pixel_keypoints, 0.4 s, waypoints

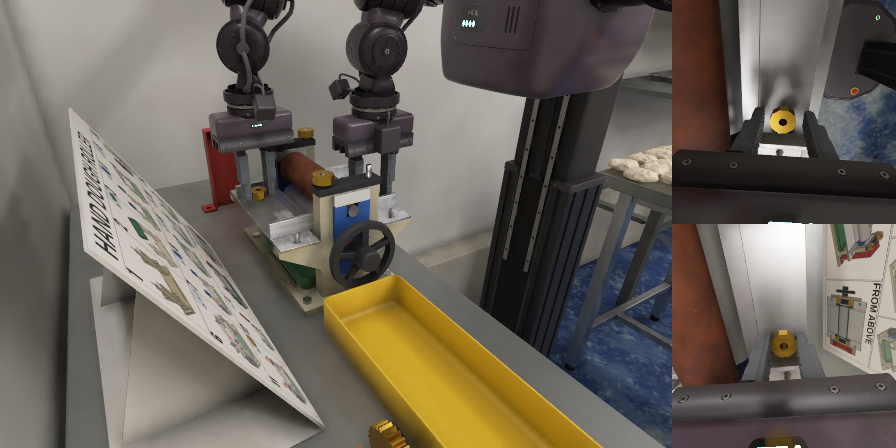R -121 -53 663, 1 89 46, -88 23 -42, 26. L 55 -47 658, 1 88 47, 88 -23 42, 42. Base. Camera 391, -1 -88 -47

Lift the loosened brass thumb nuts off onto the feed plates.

R414335502440445507403456497 L537337500551447500517459500 B500500500
